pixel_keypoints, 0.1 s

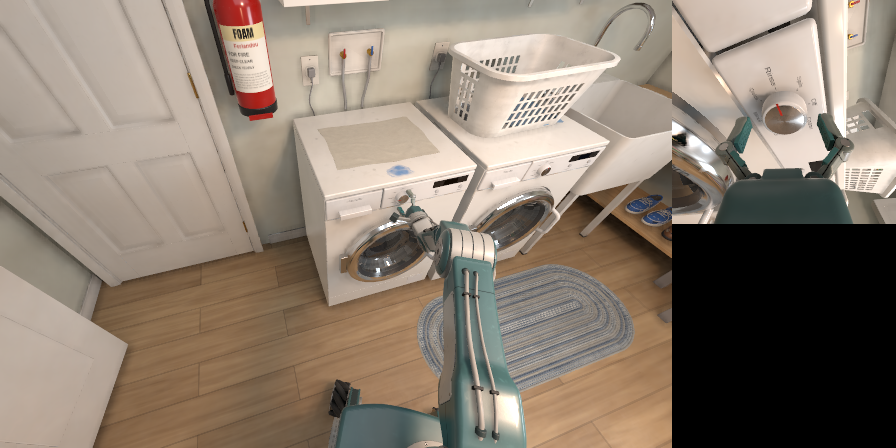R 248 -91 1027, -29 -71 64, 25 -70 -67, 70. Base. Head 14 48. Camera 1481, 0 -67 -75

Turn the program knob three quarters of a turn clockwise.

R586506476565483478575455477 B500500500
